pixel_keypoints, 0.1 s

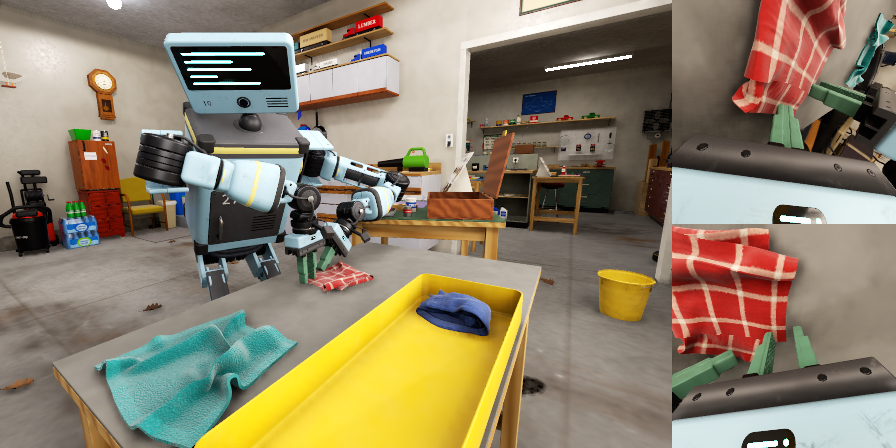R -73 137 835, 4 97 22, -53 21 -83, 27. L -41 123 923, -42 77 -47, -41 -63 -66, 0. Base. Camera 302, -2 -98 -18

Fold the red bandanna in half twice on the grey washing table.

R468513503476575503467584503 L502514500483560500486565500 B500500500
